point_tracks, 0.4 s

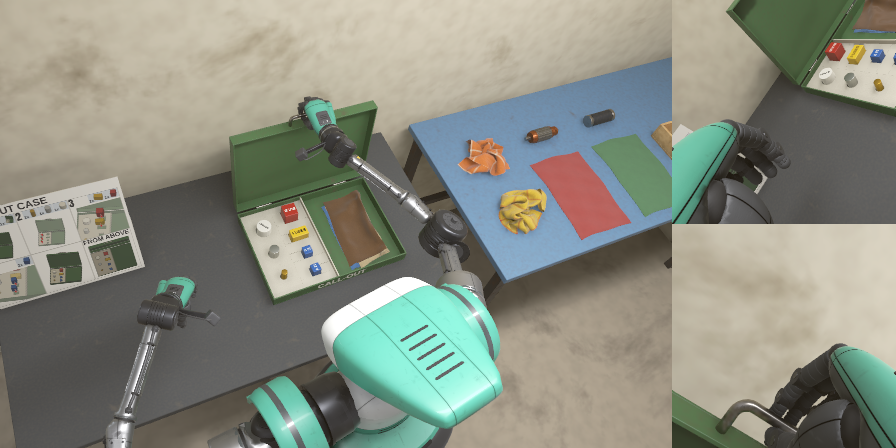R -91 -309 1677, -37 -16 92, -21 -95 -25, 4, tips 15 36 124, 21 55 124, 4 56 124, -13 56 122, -28 55 109. L -345 195 1377, -12 53 84, -8 84 -54, 62, tips 15 -9 124, 21 -85 125, 4 -85 125, -13 -86 122, -28 -88 109. Base. Camera 1637, 12 -54 -83
0: (317.1, 113.0, 1.568)
1: (303.5, 117.6, 1.680)
2: (301.6, 109.2, 1.674)
3: (0.015, 0.036, 0.124)
4: (0.021, 0.055, 0.124)
5: (0.004, 0.056, 0.124)
6: (-0.013, 0.056, 0.122)
7: (-0.028, 0.055, 0.109)
10: (180.8, 284.1, 1.276)
11: (182.1, 323.5, 1.355)
12: (189.7, 291.3, 1.399)
13: (0.015, -0.009, 0.124)
14: (0.021, -0.085, 0.125)
15: (0.004, -0.085, 0.125)
16: (-0.013, -0.086, 0.122)
17: (-0.028, -0.088, 0.109)
base: (0.000, 0.000, 0.000)

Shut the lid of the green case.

0: (316.9, 112.4, 1.567)
1: (303.2, 116.2, 1.679)
2: (301.6, 109.2, 1.674)
3: (0.017, 0.047, 0.120)
4: (0.020, 0.052, 0.123)
5: (0.004, 0.055, 0.124)
6: (-0.012, 0.054, 0.121)
7: (-0.028, 0.055, 0.110)
10: (180.8, 284.6, 1.276)
11: (182.1, 323.9, 1.354)
12: (189.7, 291.7, 1.398)
13: (0.015, -0.008, 0.124)
